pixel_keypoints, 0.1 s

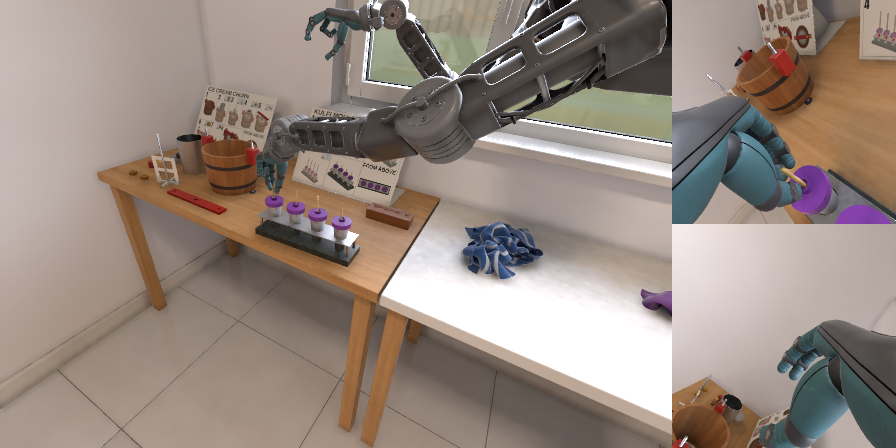R -48 -513 916, -61 55 56, -73 -67 -14, 60, tips 15 9 124, 24 84 126, 7 84 125, -10 40 66. L -177 -109 902, -14 81 57, 61 53 -60, 11, tips 15 -27 125, 21 -57 125, 7 -49 125, -10 -41 59. Base. Camera 562, 6 -84 -54

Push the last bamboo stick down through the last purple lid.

R508175500491246499473220500t500500500i500500500m500500500r500500500 L438379496441444493433434501t500504500i503487501m500480501r500501506 B500500500
